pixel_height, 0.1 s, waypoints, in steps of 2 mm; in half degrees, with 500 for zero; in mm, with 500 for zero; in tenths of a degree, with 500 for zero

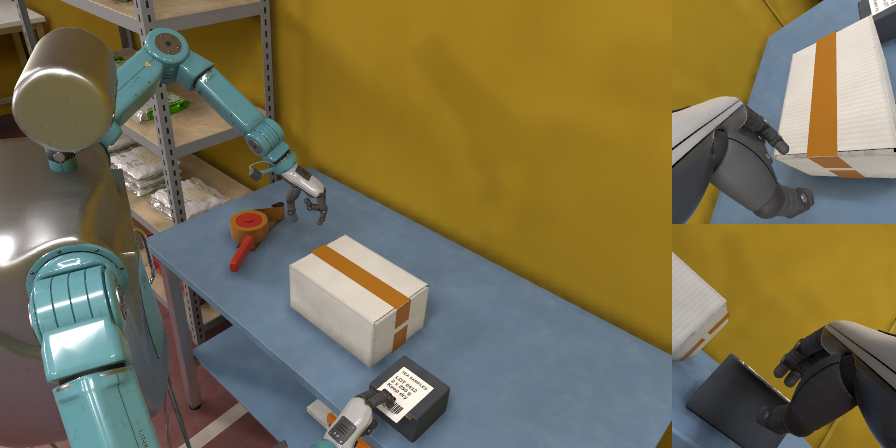R 97 871 658, 58 57 57, 41 -82 40, 35, tips 15 22 125, 21 72 125, 4 72 125. L -54 740 1115, -2 100 0, -99 -2 16, 29, tips 15 -16 124, 15 -77 125, 6 -44 75. Base. Camera 1707, 1 56 83, 100 -2 0

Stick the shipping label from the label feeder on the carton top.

R383407418500500500499t500502500i500499500m500499500 L307217484500500500499t500500500m500500500 B500499500
